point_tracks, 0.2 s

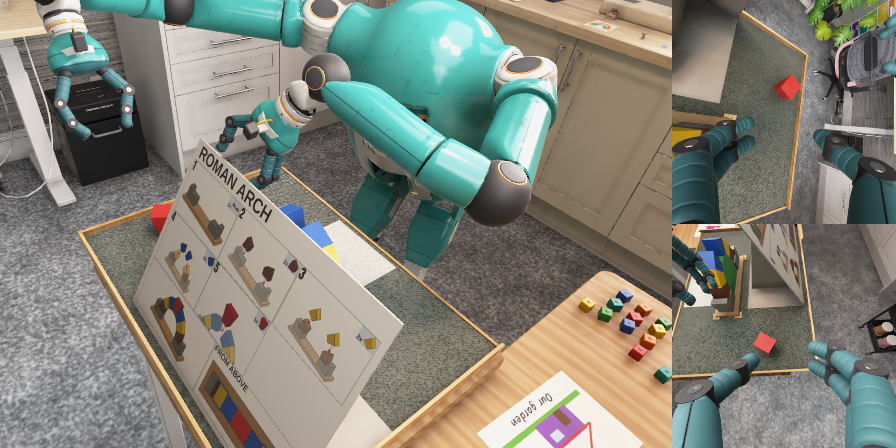R -392 -169 816, 30 94 18, -78 35 -52, 53, tips 0 -36 145, 12 34 147, -12 35 147. L -176 -104 849, -69 49 54, -54 -84 7, 64, tips 0 41 145, 12 -40 146, -12 -40 146. Base. Camera 648, 8 -77 -64
0: (75.0, 52.4, 0.795)
1: (125.1, 118.1, 0.835)
2: (80.7, 128.7, 0.798)
3: (0.000, -0.036, 0.145)
4: (0.012, 0.034, 0.147)
5: (-0.012, 0.035, 0.147)
10: (277.6, 122.9, 0.784)
11: (222.4, 144.1, 0.851)
12: (247.6, 183.8, 0.846)
13: (0.000, 0.041, 0.145)
14: (0.012, -0.040, 0.146)
15: (-0.012, -0.040, 0.146)
base: (0.000, 0.000, 0.000)

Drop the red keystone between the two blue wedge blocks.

0: (75.1, 52.4, 0.795)
1: (125.3, 118.1, 0.836)
2: (80.5, 128.7, 0.797)
4: (0.012, 0.035, 0.147)
10: (257.0, 129.3, 0.804)
11: (204.3, 151.9, 0.869)
12: (222.5, 190.8, 0.846)
